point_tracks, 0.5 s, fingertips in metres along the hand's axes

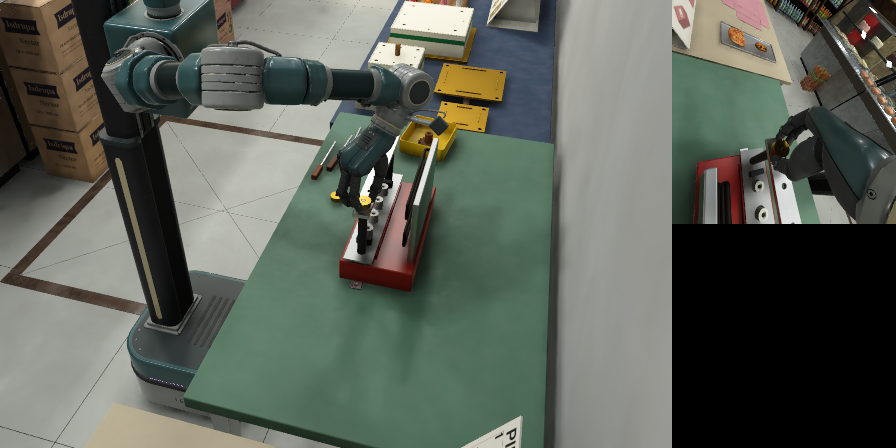R 52 -45 1171, -2 78 62, -79 37 -49, 21, tips 16 29 124, 24 65 126, 5 65 124, -10 41 57, -22 41 52. Base. Camera 918, 1 -76 -65
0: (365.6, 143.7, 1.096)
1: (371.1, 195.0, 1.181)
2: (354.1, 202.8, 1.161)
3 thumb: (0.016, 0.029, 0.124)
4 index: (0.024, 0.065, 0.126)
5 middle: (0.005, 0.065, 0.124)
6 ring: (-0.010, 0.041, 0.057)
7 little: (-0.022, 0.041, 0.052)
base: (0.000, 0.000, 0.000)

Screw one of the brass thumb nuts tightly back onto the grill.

0: (364.2, 144.4, 1.096)
1: (368.4, 201.2, 1.167)
2: (355.5, 197.3, 1.176)
3 thumb: (0.016, 0.047, 0.119)
4 index: (0.022, 0.053, 0.122)
5 middle: (0.005, 0.058, 0.122)
6 ring: (-0.010, 0.043, 0.056)
7 little: (-0.021, 0.041, 0.051)
